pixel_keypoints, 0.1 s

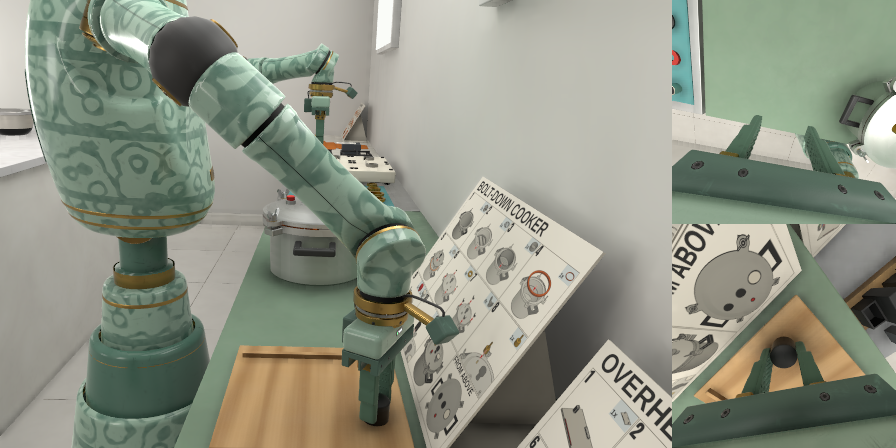R 50 226 662, -4 96 27, -49 22 -85, 33. L -45 -229 1444, -4 96 27, 1 27 -96, 60. Base. Camera 422, 4 -96 -27

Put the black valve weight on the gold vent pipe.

R545636500542760480536771521 L484309500 B500500500
